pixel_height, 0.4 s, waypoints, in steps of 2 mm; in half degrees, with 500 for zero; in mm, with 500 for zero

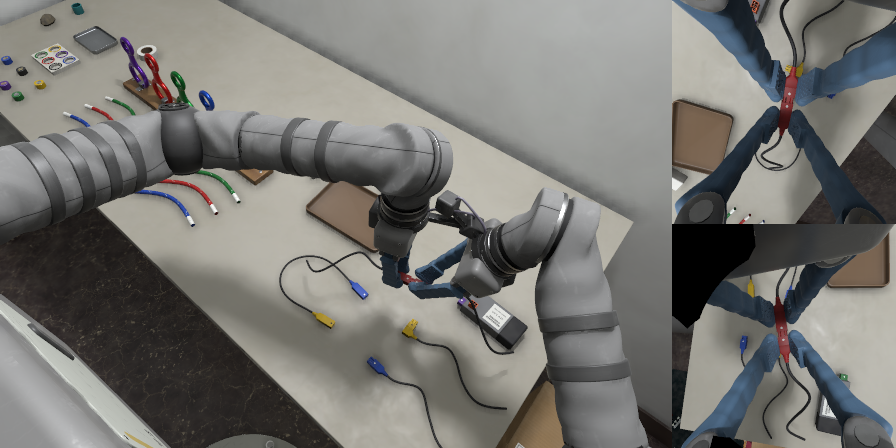R 143 623 343, -43 88 21, 46 1 89, 13. L 101 628 364, 5 100 -2, -45 0 -89, 13. Camera 1525, 0 81 59, 100 -1 0

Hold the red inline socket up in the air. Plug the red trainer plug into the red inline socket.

R413279449501500504494 L395272449498500496487
